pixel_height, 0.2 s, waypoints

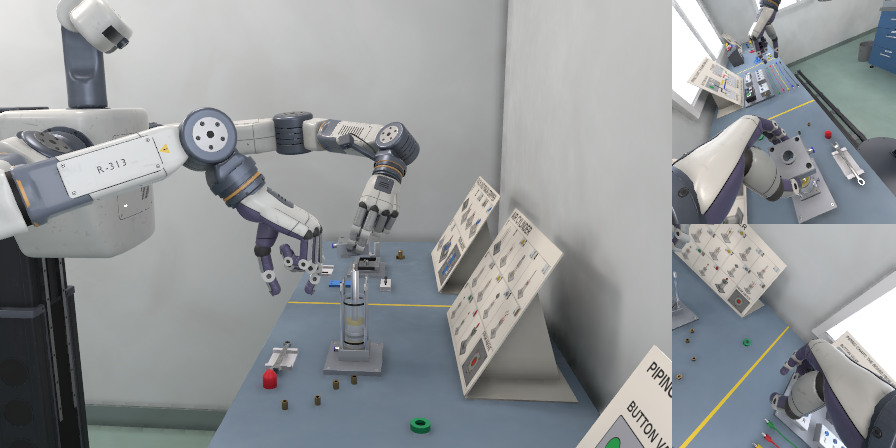R -61 245 784, 0 100 0, 100 0 8, 18, tips 16 24 124, 16 70 126, 6 44 74, -10 40 66, -22 40 59. L 37 273 1146, -33 94 2, 9 1 100, 55, tips 15 -11 124, 24 -81 126, 6 -81 125, -10 -42 56, -22 -42 51. Base. Camera 517, 0 20 98, 100 1 0

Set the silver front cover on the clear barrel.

R292283272500500500501t500500500i500500500m500500499r500500500l500500500 L355244238500502500485t501479497i499511499m500510498r500500501l501501501 B500500500
